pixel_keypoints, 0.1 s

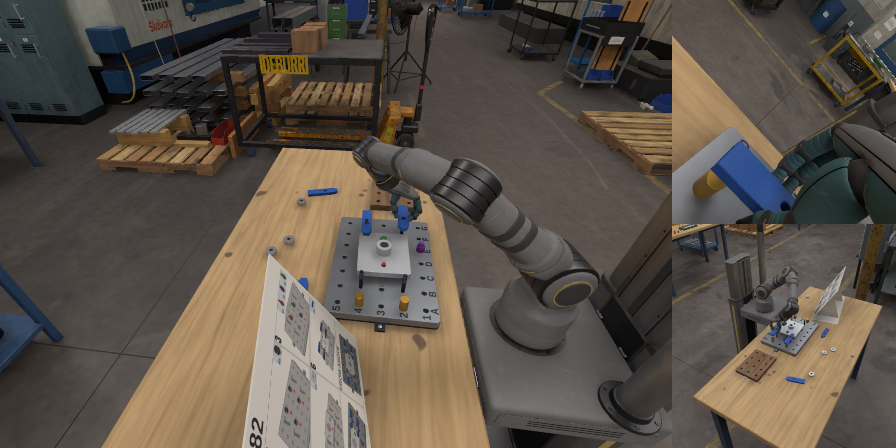R 187 -24 907, 1 79 61, 99 6 -10, 23, tips 13 21 104, 18 56 105, 4 56 106. Base. Camera 633, -1 -79 -61

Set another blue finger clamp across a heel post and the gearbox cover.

R572432504561488503572488504t501513497i499493498m500494498 B500500500
